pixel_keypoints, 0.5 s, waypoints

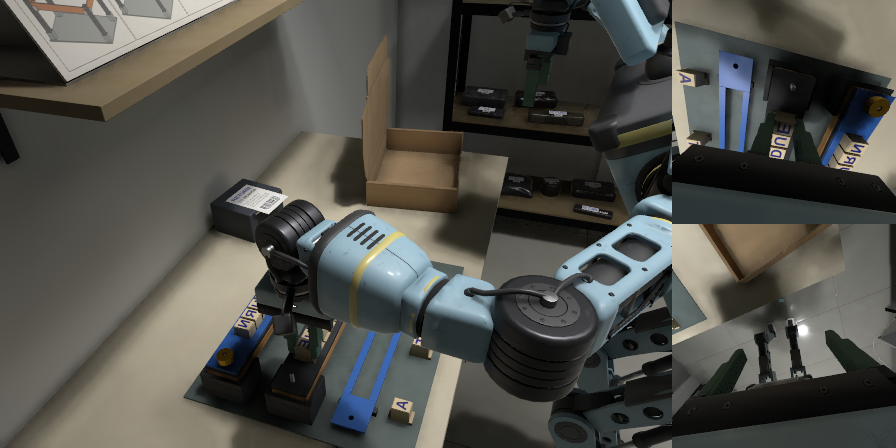R 403 -272 1069, 4 81 58, 50 -52 69, 110. L -47 182 792, 4 81 59, -94 -17 31, 26. Base. Camera 694, -4 -81 -58

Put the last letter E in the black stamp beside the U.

R709207500 L462597505450677508487691502 B500500500
